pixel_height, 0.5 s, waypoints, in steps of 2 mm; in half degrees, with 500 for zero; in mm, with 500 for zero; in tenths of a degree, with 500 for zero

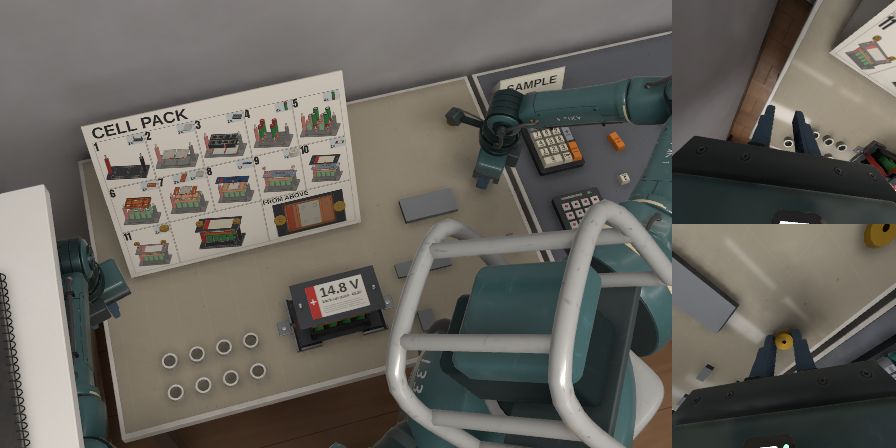R 299 1328 753, 0 100 -1, 31 0 95, 23. L -347 1227 438, 0 100 -1, 86 0 50, 26. Base. Camera 2144, 1 90 44, 100 -2 0

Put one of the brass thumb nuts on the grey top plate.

R482174416499495500493 L102315459
